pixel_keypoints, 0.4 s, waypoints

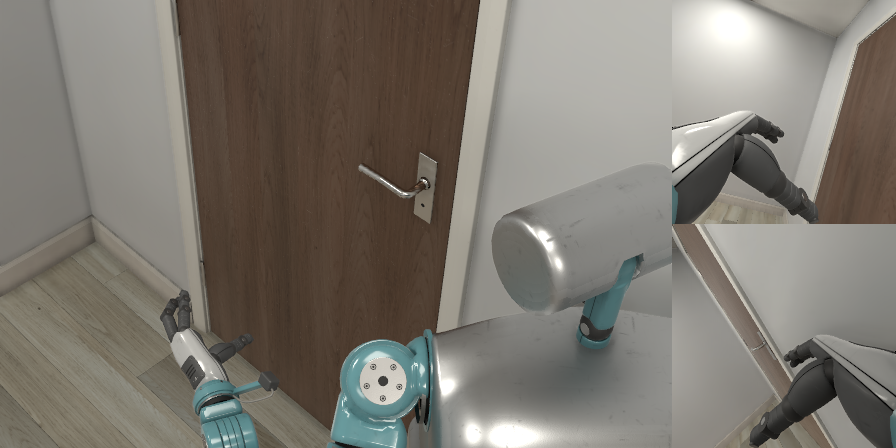R 338 149 1606, -95 3 31, 18 -76 63, 96, tips 15 -12 123, 21 106 124, 4 106 125. L -186 146 1512, 20 -44 88, 84 54 8, 96, tips 15 12 123, 21 -106 124, 4 -106 125. Camera 2202, 2 -73 -68

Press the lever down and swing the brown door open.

R778661517 L354733519411696518348637518
